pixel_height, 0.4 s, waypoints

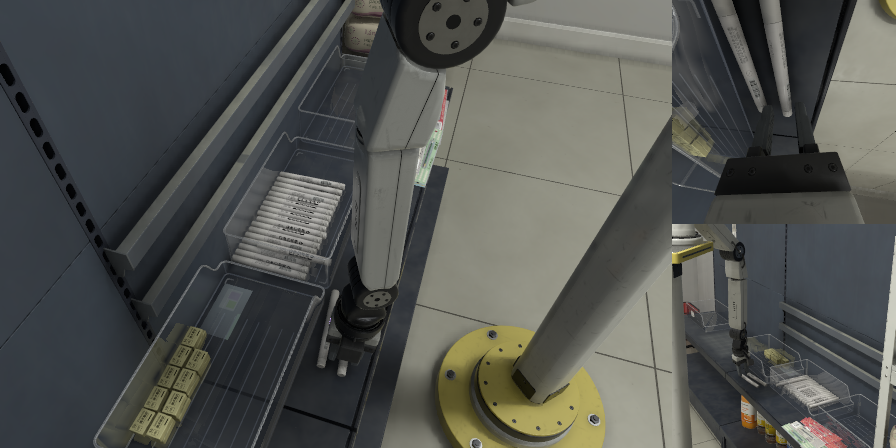R 20 687 346, -15 99 -3, 97 15 -18, 24. Camera 719, 1 75 66, 100 -1 0

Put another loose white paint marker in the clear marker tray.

R344358018500500501500
